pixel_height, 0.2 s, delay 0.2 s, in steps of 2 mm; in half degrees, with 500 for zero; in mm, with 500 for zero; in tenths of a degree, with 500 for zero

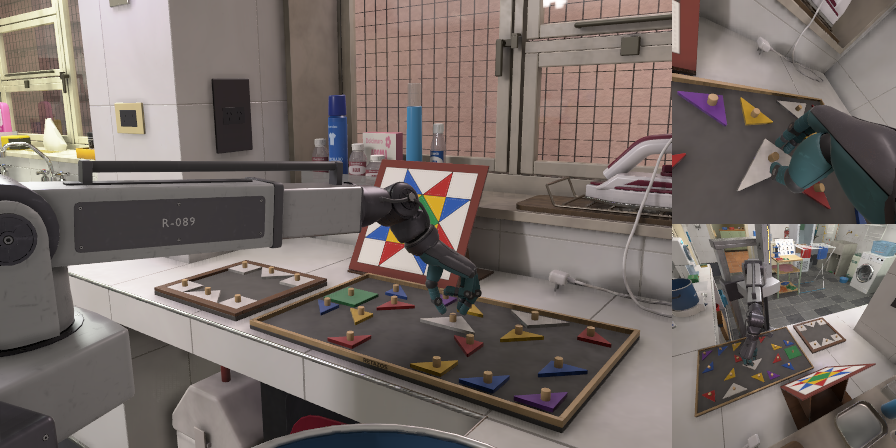R 207 396 1066, 0 100 0, 100 0 7, 22, tips 14 29 122, 24 66 123, 6 66 123, -9 31 78, -18 32 70. Base. Camera 1307, -1 21 98, 100 3 0

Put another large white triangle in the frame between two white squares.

R452312448500500500488t501506500i500494499m500493500r500500499l500500500
